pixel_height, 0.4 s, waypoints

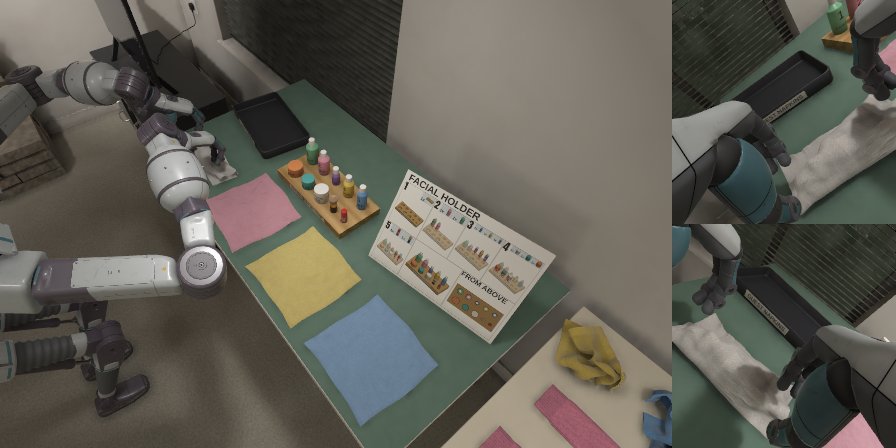R -449 968 997, 1 100 0, 68 0 73, 40, tips 21 28 153, 30 88 155, 6 88 155. L -548 968 1161, 0 100 0, -89 0 -46, 40, tips 21 -28 153, 30 -88 154, 6 -88 154. Base. Camera 1054, -1 80 60, 100 1 0

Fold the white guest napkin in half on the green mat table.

R208163081500500500504t500498500i500502500m500502500 L189132081501500499493t500496500i500503500m500503500 B500500500
